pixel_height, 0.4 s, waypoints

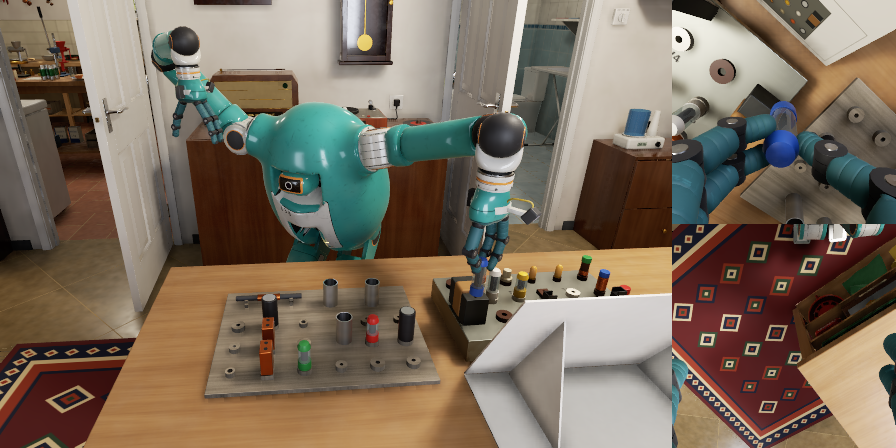R -380 295 1233, 0 100 0, 89 0 -46, 126, tips 0 -75 146, 12 74 147, -12 74 147. L 264 409 727, 0 100 1, -74 0 -68, 13, tips 0 16 145, 12 -13 146, -12 -15 146. Base. Camera 610, 0 41 91, 100 0 0

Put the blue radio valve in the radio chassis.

R195133314 L524252206499507499487t500484493i500513495m500515494 B500500500
